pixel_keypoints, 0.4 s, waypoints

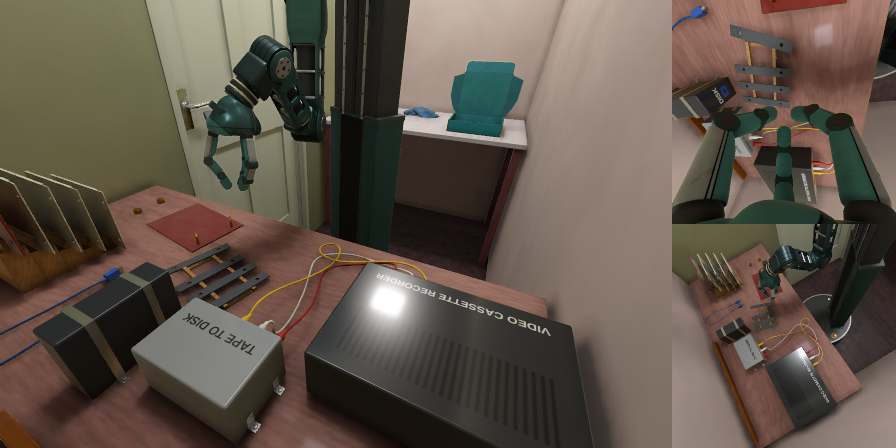R -201 -86 617, -6 95 32, 93 -6 36, 20, tips 0 -18 153, 16 9 152, -16 9 152. Base. Camera 438, 1 -85 -52

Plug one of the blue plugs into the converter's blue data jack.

R398343500t500500500i500500501m500500501 B606498474
